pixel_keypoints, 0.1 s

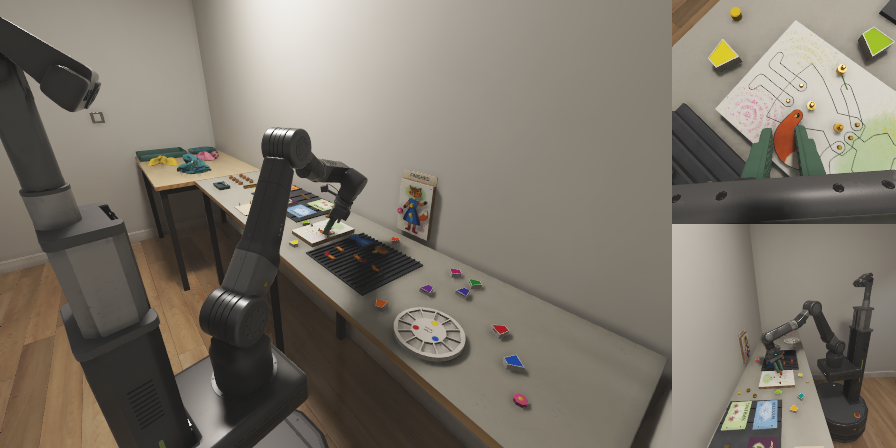R -37 24 1192, -47 78 41, 13 -40 91, 23. Base. Camera 1342, -1 -91 -40

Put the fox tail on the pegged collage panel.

R503470501489510504491505495
